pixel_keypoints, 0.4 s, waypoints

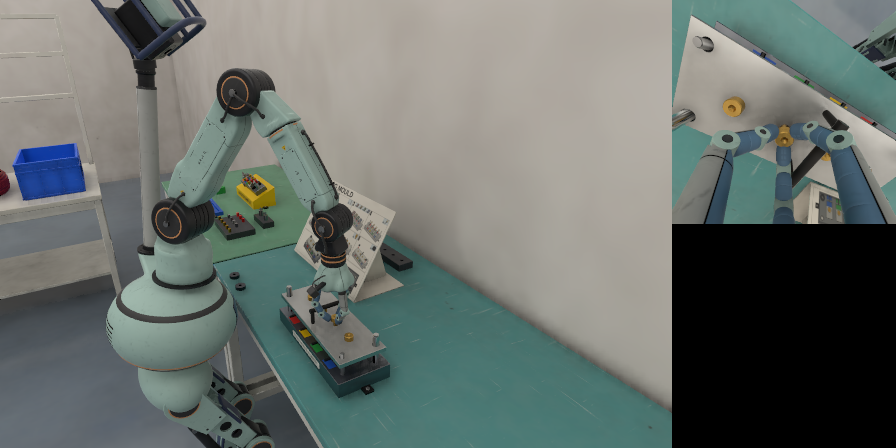R -2 228 1128, 2 92 39, -48 -33 81, 16, tips 0 -15 145, 14 8 145, -15 8 146. Base. Camera 765, -2 -92 -39

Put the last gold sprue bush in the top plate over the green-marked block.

R497577503501643508496637498t500511494i486492492m514491492
